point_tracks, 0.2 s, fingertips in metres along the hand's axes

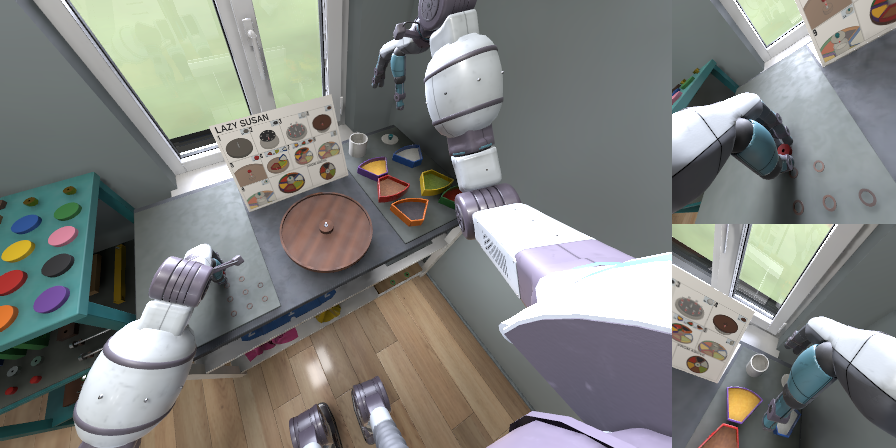R 160 -403 686, 1 56 83, -37 -77 52, 119, tips 21 -14 152, 30 130 154, 6 130 155. L -350 148 673, -1 56 83, 62 65 -43, 17, tips 21 -37 153, 34 -73 155, 9 -76 154. Base. Head -22 56. Camera 672, 0 -55 -83
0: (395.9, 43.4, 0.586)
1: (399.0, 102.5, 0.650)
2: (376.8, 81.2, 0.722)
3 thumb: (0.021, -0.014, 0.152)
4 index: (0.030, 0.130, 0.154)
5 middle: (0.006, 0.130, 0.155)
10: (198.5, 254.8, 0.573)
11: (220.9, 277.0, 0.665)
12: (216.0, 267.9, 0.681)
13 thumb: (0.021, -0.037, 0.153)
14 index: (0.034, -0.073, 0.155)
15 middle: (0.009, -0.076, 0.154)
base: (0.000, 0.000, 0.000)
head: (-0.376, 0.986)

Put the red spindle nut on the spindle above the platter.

10: (197.3, 251.9, 0.563)
11: (219.2, 273.0, 0.658)
12: (216.3, 267.4, 0.668)
13 thumb: (0.022, -0.051, 0.149)
14 index: (0.032, -0.065, 0.152)
15 middle: (0.009, -0.068, 0.152)
head: (-0.373, 0.986)
